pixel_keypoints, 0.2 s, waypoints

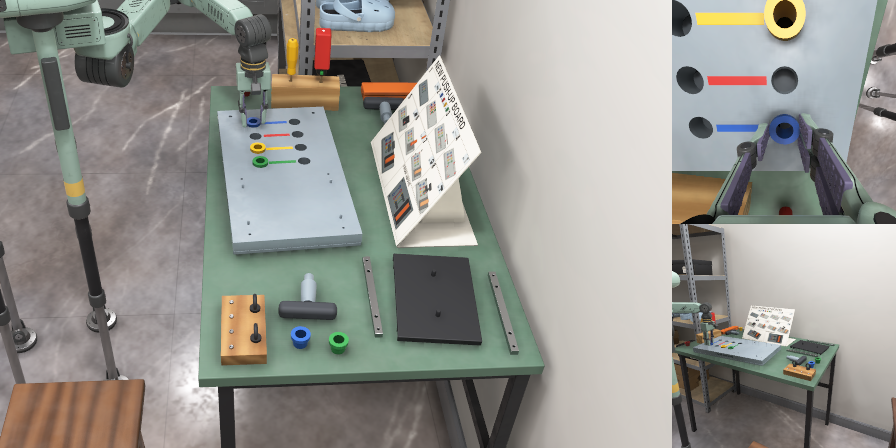R -217 -283 2087, -6 76 64, -98 6 -17, 36. Base. Camera 1197, 6 -76 -64

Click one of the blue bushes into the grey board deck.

R417277499426337499409337499
